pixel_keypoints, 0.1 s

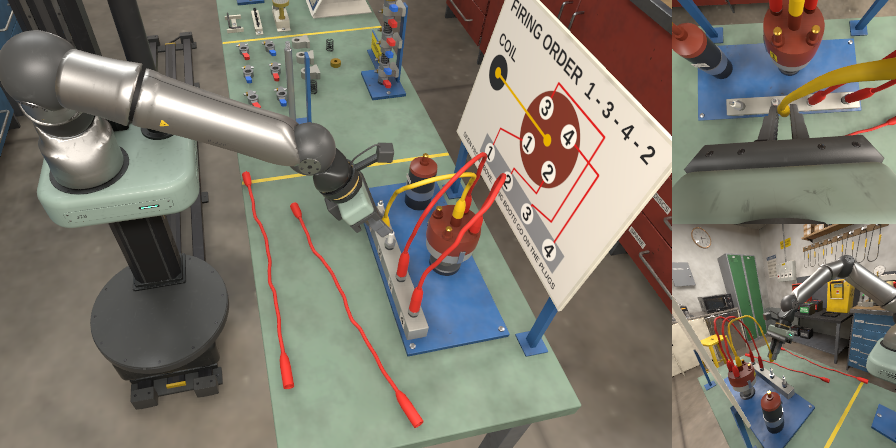R 79 1 930, 53 50 69, 22 70 -68, 16. Base. Camera 832, 1 -66 -76

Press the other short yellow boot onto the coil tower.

R516402521549453513551464525 B500500500
